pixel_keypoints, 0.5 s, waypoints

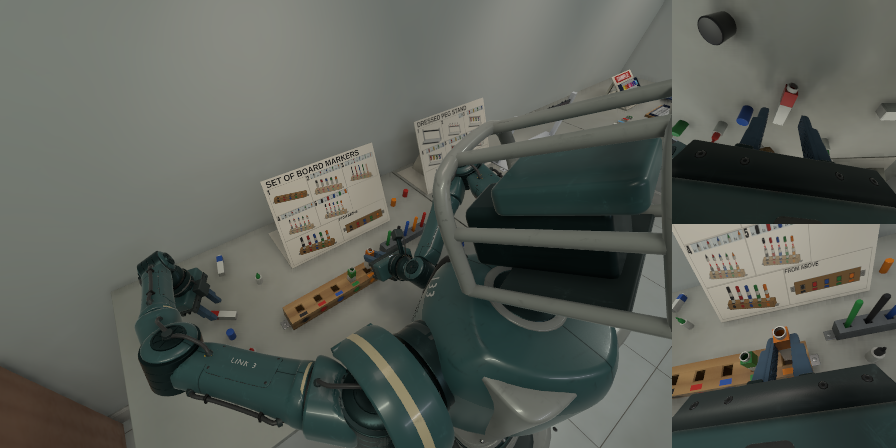R 105 96 893, -46 -9 89, 83 -40 39, 18. L -340 234 838, 36 64 68, -7 -71 70, 42. Base. Camera 811, 0 -71 -71

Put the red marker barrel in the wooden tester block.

R559566505529556506537550502 L351597525382615520376645521 B500500500
